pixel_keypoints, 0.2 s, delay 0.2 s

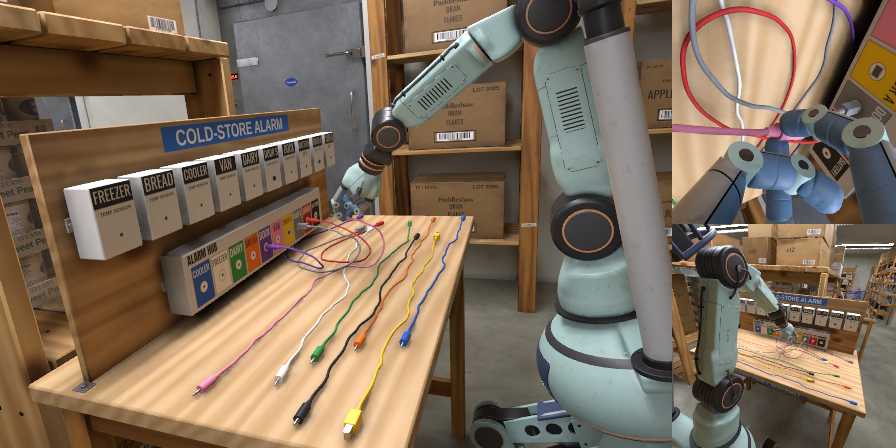R 25 -18 1085, -34 73 60, -65 -64 41, 17, tips 0 28 103, 10 0 142, -12 1 143. Base. Camera 371, -8 -96 -26

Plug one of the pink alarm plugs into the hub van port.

R506436510491504499477487495t500500499i474497483m525495483 B500500500
